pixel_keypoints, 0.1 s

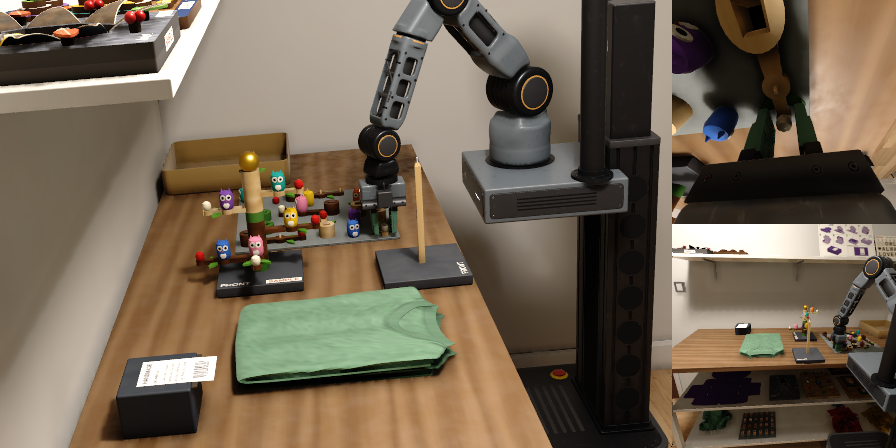R 105 4 2133, 7 94 34, 99 -10 7, 27. Base. Camera 1594, -8 -94 -34

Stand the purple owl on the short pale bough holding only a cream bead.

R543414498 B500500500
